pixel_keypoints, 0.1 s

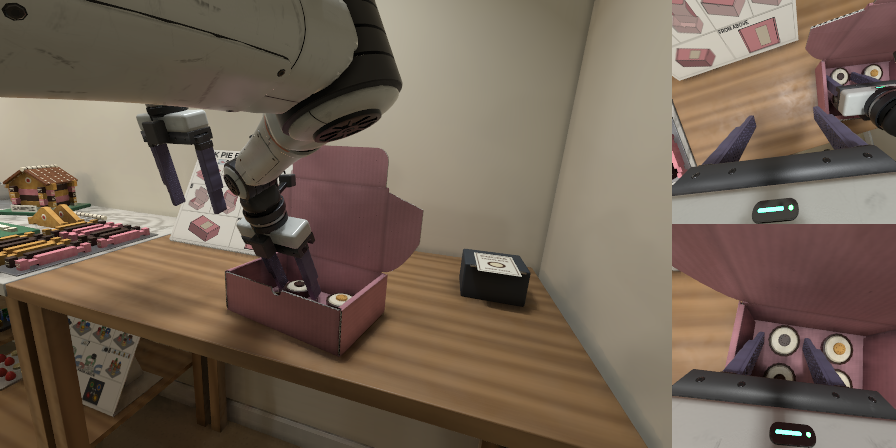R -76 123 651, 21 77 61, 85 16 -50, 72. L -266 -43 628, 9 88 46, 87 15 -47, 108. Base. Camera 301, 4 -97 -24

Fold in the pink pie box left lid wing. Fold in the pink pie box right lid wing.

R442514496444574495480591496 L342372500 B500500500
